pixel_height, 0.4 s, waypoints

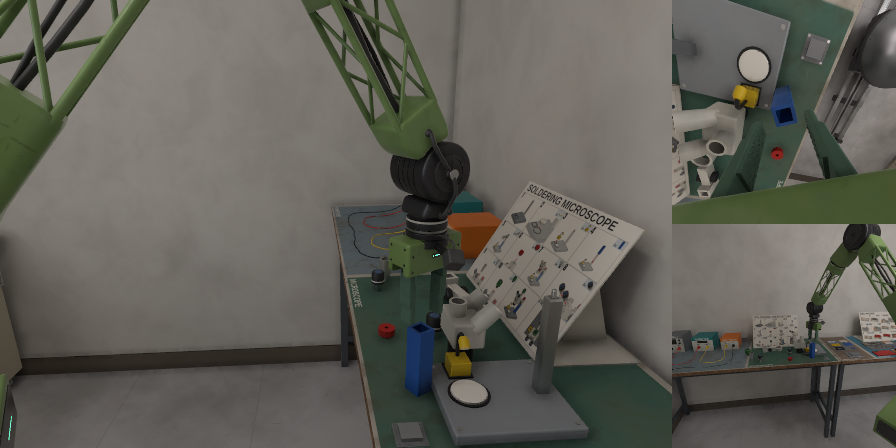R 136 354 642, 0 100 0, -84 0 -54, 51. Base. Camera 498, 0 29 96, 100 2 0

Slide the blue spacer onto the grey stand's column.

R419337102 B500500500
